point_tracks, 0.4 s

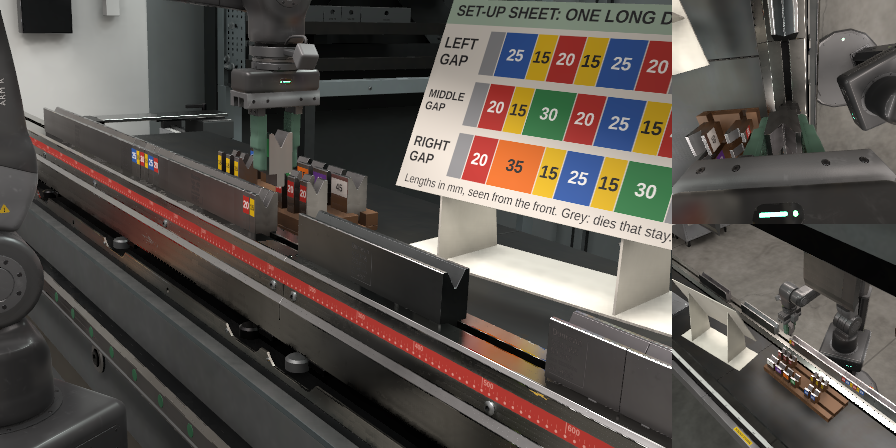R -82 -87 1155, -3 96 26, -83 13 -55, 36. Base. Camera 339, 3 -97 -25
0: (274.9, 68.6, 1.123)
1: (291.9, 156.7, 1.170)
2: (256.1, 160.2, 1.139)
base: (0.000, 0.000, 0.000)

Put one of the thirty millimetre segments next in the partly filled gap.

0: (274.2, 96.5, 1.114)
1: (280.0, 185.6, 1.150)
2: (266.9, 187.1, 1.139)
